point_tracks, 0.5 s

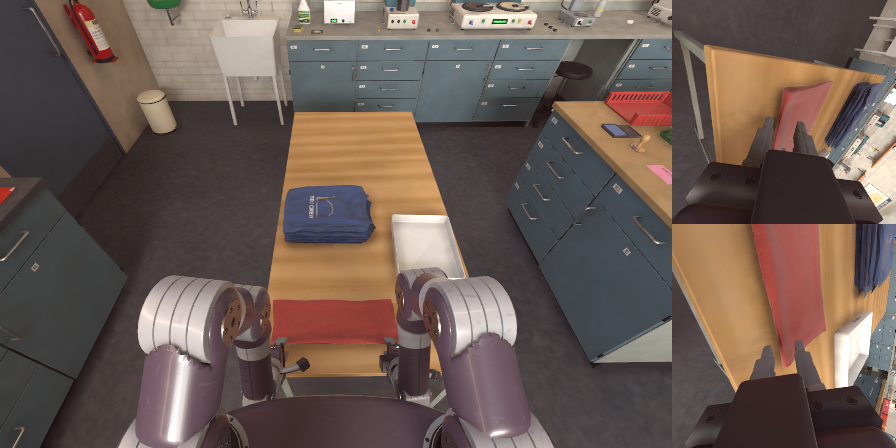R 156 362 911, -7 -4 100, 1 -100 -4, 31. L -157 363 913, 7 -6 100, -5 -100 -5, 31. Base. Head 0 48. Camera 1765, 0 -67 -74
0: (399.3, 366.8, 0.791)
1: (387.9, 354.6, 0.912)
2: (388.1, 337.7, 0.910)
10: (270.6, 367.7, 0.793)
11: (281.3, 337.9, 0.911)
12: (282.3, 354.9, 0.914)
base: (0.000, 0.000, 0.000)
head: (0.001, 0.838)

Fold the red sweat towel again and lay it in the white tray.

0: (400.7, 368.9, 0.777)
1: (388.8, 356.0, 0.897)
2: (389.1, 338.9, 0.895)
10: (269.4, 369.9, 0.779)
11: (280.4, 339.4, 0.897)
12: (281.4, 356.6, 0.900)
